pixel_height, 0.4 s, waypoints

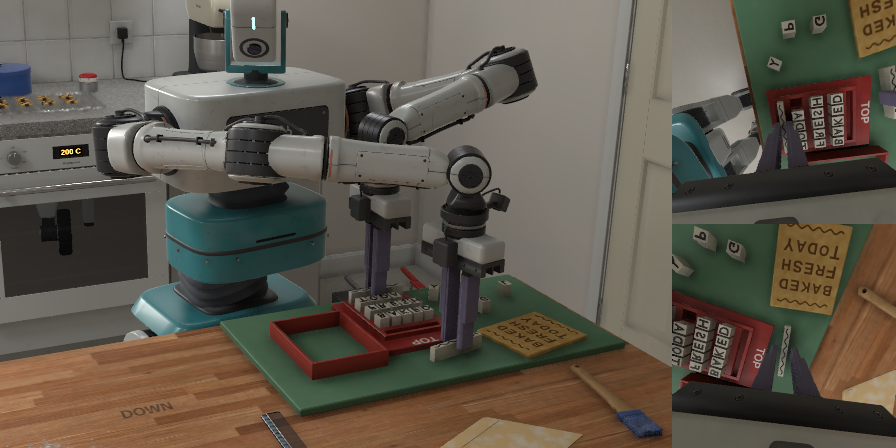R 197 636 1402, 0 100 -1, 60 -1 -80, 24. L 81 624 1570, 0 100 0, 43 0 -90, 9. Base. Camera 677, 1 31 95, 100 -2 0

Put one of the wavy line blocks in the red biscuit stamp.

R456337039500500500489 L375288047500500500501 B500500500
